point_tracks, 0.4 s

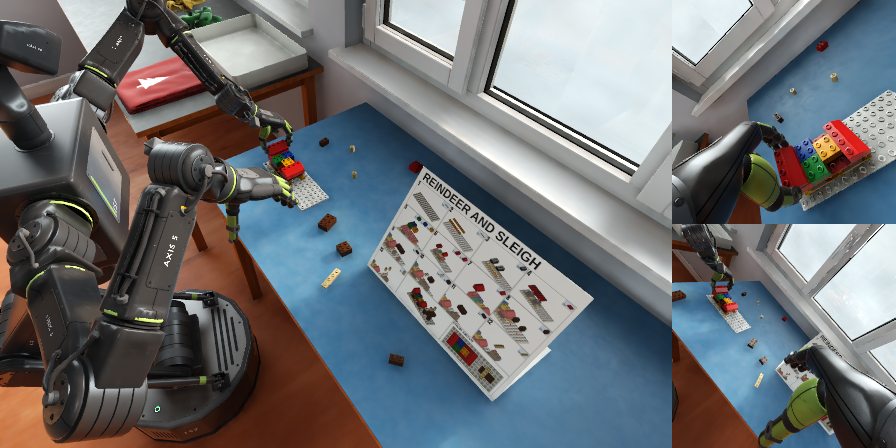R -143 -14 731, 2 66 75, 61 -60 51, 96, tips 15 -12 123, 21 106 124, 4 106 125, -13 107 122, -28 104 102. L -187 -247 1278, 3 66 75, -84 43 -34, 57, tips 15 -11 125, 24 -84 126, 6 -84 125, -10 -43 56, -22 -42 51. Base. Camera 875, -2 -66 -75
0: (243.3, 164.3, 0.641)
1: (232.3, 235.1, 0.702)
2: (278.2, 197.0, 0.761)
3: (0.015, -0.012, 0.123)
4: (0.021, 0.106, 0.124)
5: (0.004, 0.106, 0.125)
6: (-0.013, 0.107, 0.122)
7: (-0.028, 0.104, 0.102)
10: (270.1, 111.9, 1.187)
11: (264.8, 149.1, 1.265)
12: (286.6, 140.3, 1.291)
13: (0.015, -0.011, 0.125)
14: (0.024, -0.084, 0.126)
15: (0.006, -0.084, 0.125)
16: (-0.010, -0.043, 0.056)
17: (-0.022, -0.042, 0.051)
base: (0.000, 0.000, 0.000)

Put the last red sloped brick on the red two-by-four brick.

0: (242.9, 164.4, 0.641)
1: (232.0, 235.2, 0.702)
2: (277.9, 197.0, 0.761)
10: (270.3, 114.3, 1.193)
11: (267.1, 150.4, 1.273)
12: (284.6, 143.3, 1.294)
13: (0.018, -0.047, 0.117)
14: (0.023, -0.066, 0.124)
15: (0.006, -0.065, 0.121)
17: (-0.021, -0.042, 0.051)
